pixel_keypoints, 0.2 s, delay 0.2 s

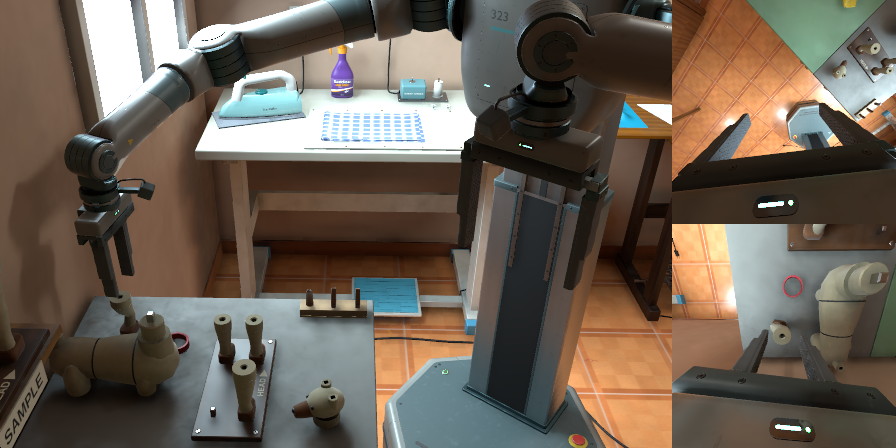R -412 106 1308, 1 85 52, -18 52 -84, 58. L 217 37 821, 0 85 53, -77 -33 54, 128. Base. Camera 920, 0 -85 -52

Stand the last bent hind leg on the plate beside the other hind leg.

R270507506290568506272604506 L693410500 B500500500
